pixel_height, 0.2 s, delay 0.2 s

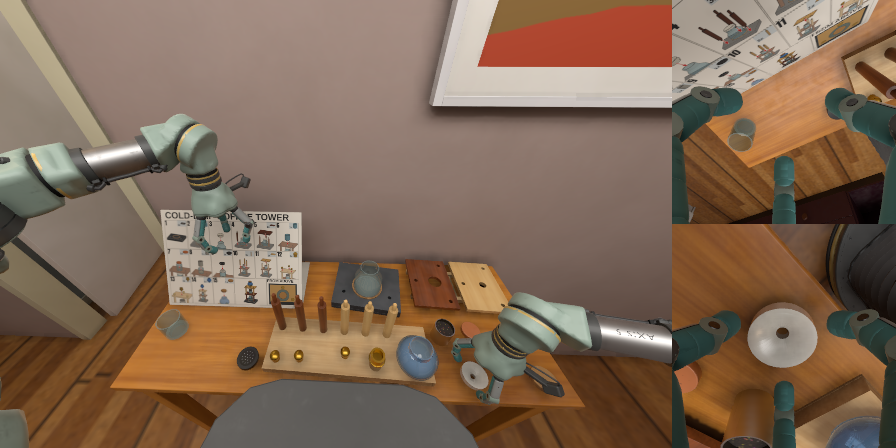R 336 606 197, 0 100 0, -97 0 -23, 72, tips 0 -44 147, 38 22 147, -38 22 147. L -269 376 418, 0 100 0, 100 0 -3, 69, tips 0 42 146, 37 -22 146, -37 -21 147. Base. Camera 645, 0 62 78, 100 0 0

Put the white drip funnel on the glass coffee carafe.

R473374019500500500480t500510500i492496500m508496500 L228237269t500500500i500500500m500500500 B500500500
